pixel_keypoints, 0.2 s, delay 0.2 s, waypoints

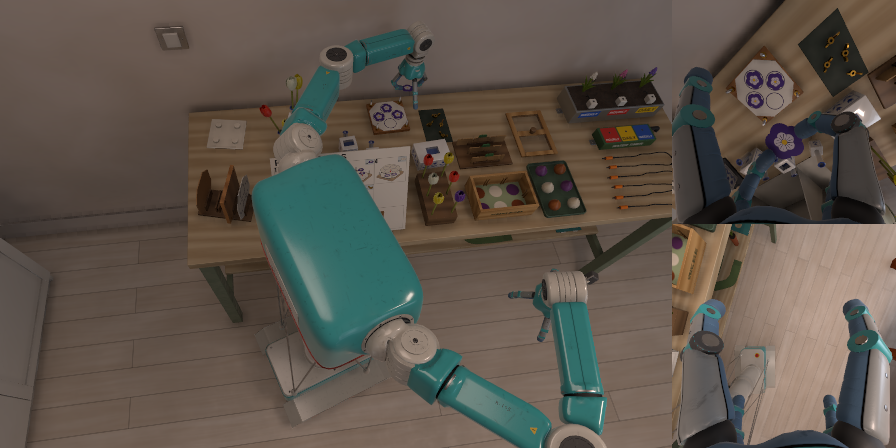R 497 190 1087, 27 30 92, -29 93 -22, 126, tips 0 -80 119, 80 0 119, 0 80 119, -80 0 119. L 242 -462 1573, -5 45 89, 97 -18 14, 33, tips 0 23 111, 89 0 114, 0 -23 111, -90 0 114. Base. Camera 1390, 4 -45 -89

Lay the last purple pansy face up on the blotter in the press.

R717607500715574500703664500t500500501i500500500m500501500r500500501 L567281542565313542558324536t500499499i500500500m500502500r498500498
